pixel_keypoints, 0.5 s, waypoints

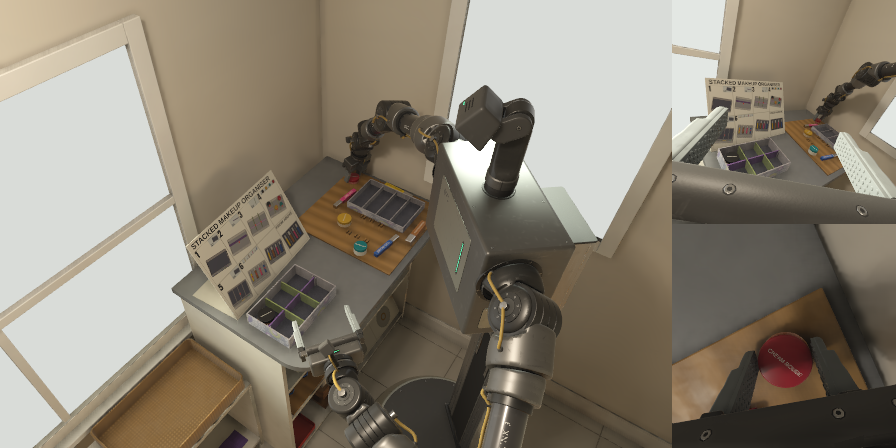R 68 -197 2121, -16 56 81, 76 -46 47, 54. L -30 212 1144, -29 -62 73, 95 -27 15, 110. Base. Camera 1381, 0 -71 -70

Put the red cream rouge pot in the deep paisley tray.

R521391492510426494521417491 L501707500
